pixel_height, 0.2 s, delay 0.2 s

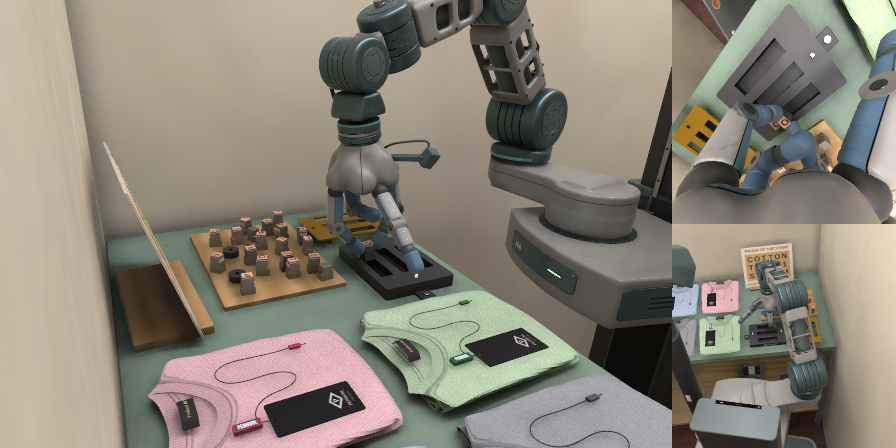R 56 303 686, 12 99 6, -89 13 -44, 12, tips 0 -15 158, 126 0 136, 0 16 158, 23 0 98. Base. Camera 353, 1 37 93, 100 -2 0

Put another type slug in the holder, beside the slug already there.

R365241049500500500488t500503499i500500500m500495498r500500500 B500500500
